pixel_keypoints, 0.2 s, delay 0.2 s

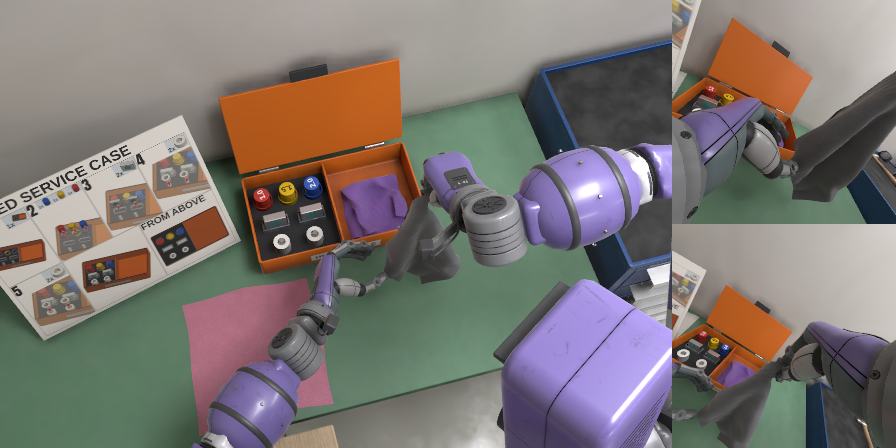R 148 -43 1058, -2 23 97, -25 -94 22, 0, tips 14 42 126, 25 50 126, 7 52 126, -10 43 56. L 65 69 1221, 85 -20 48, 41 83 -38, 40, tips 15 -19 124, 21 -75 125, 4 -74 125, -12 -75 121. Base. Camera 1300, -3 -41 -91

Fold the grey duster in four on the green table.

R610421500t503521492i496491496m499492496r500500500 L456600494522594495509554493t500500500i500500500m500500500r500500500 B500500500
